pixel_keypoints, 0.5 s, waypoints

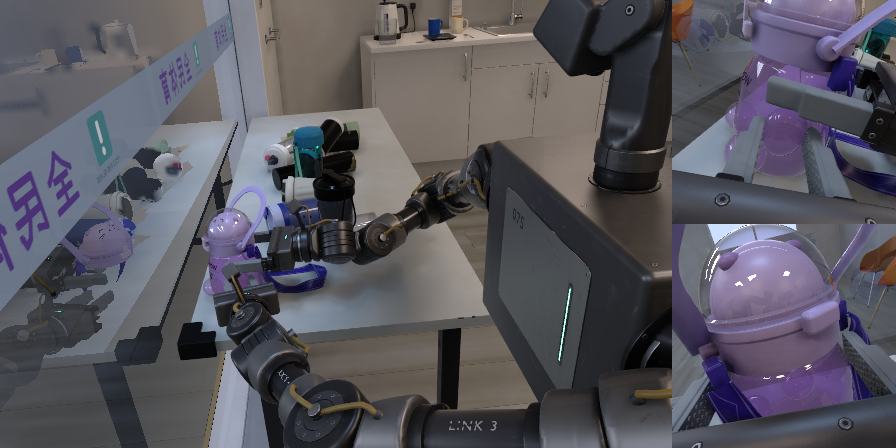R -204 60 1078, -99 11 6, 1 -45 89, 102. L -190 119 1037, -29 -27 92, 95 -19 25, 35. Camera 618, -7 -89 -44

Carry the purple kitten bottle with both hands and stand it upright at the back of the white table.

R458534500395569497406522504 L412626502423581505384595498
